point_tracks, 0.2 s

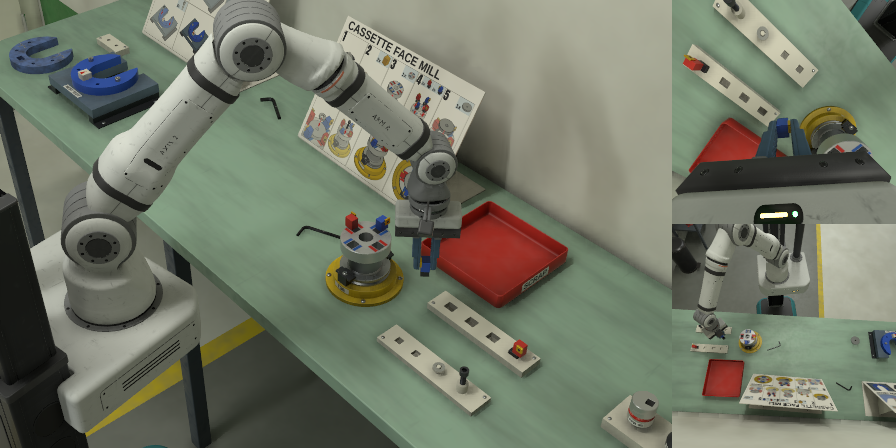R 158 66 1681, 1 78 63, -100 -3 5, 18. Camera 1255, 1 -77 -64
0: (427.7, 206.9, 1.605)
1: (434.7, 260.6, 1.680)
2: (413.3, 260.0, 1.682)

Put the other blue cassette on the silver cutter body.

0: (398.3, 188.3, 1.614)
1: (401.3, 243.2, 1.688)
2: (390.5, 240.7, 1.693)
